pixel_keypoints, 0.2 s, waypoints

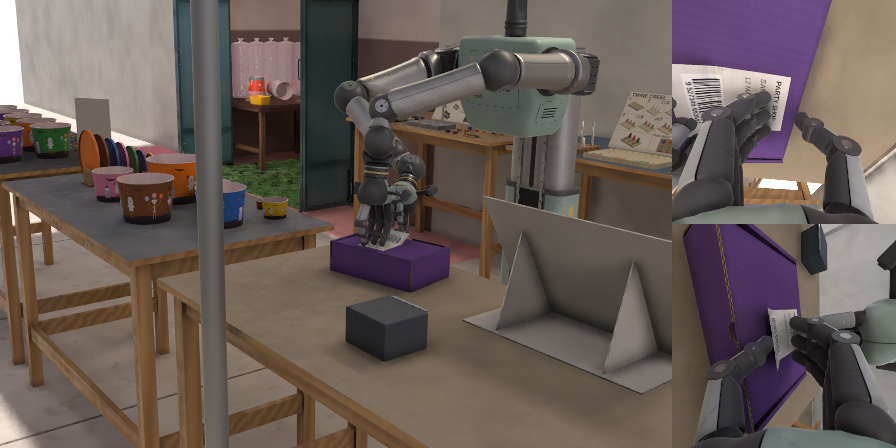R 147 6 2012, -25 67 -70, -37 -74 -57, 19, tips 0 -21 145, 23 15 147, 0 16 147, -23 15 147. L 81 34 1937, -10 99 13, -55 6 -83, 26, tips 0 21 145, 23 -23 148, 0 -23 148, -23 -23 148. Base. Camera 625, 1 -97 -25

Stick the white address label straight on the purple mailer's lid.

R566455500560508499556495501t500505499i500500500m500500500r500500500 L537447501528522502536520499t500500500i500503499m500504499r500504499 B500500500
